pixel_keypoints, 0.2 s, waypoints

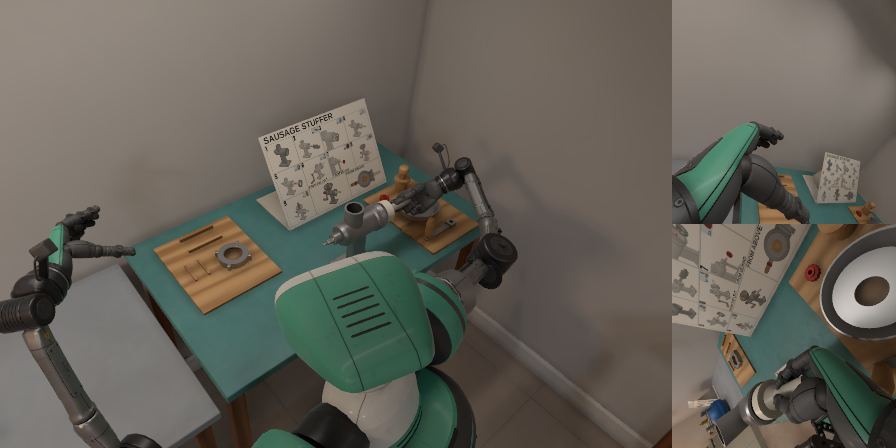R 174 -60 1448, -81 35 -47, -34 37 86, 8, tips 14 35 124, 23 52 124, 5 63 126, -10 43 56, -22 42 51. L -412 14 914, 57 -21 79, 71 61 -35, 96, tips 15 12 123, 21 -106 124, 4 -106 125, -13 -107 122, -28 -104 102. Base. Camera 1070, 4 -74 -67

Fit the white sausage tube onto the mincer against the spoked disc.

R584446495556468497553472492t501518494i500499500m500481491r500500500l500500500 L207535500 B500500500
